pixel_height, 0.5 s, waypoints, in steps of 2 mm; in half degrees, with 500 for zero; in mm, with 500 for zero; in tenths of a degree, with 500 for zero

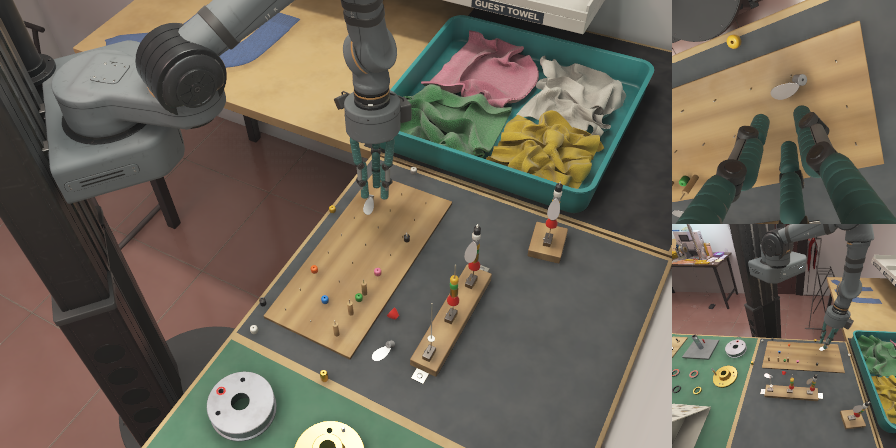R -14 1032 990, -2 99 -13, 14 14 98, 28. Base. Camera 1908, -7 75 66, 100 9 0

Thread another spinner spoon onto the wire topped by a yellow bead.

R369187423500503500500 B500500500
